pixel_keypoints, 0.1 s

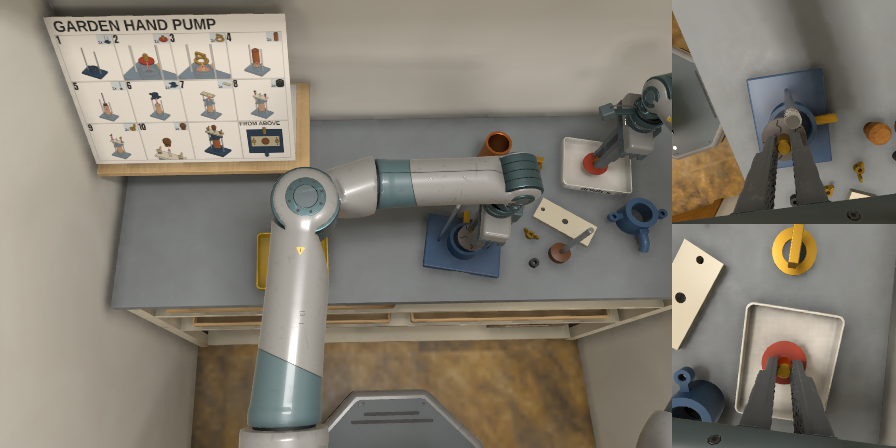R 615 -152 1179, 0 35 94, 15 -93 34, 17. L 287 19 1049, 0 35 94, 16 -92 35, 17. Base. Camera 1916, 0 -35 -94

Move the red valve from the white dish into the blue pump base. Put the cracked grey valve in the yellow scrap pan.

R771370479744418483744403480 L636509486621529486620548489 B500500500
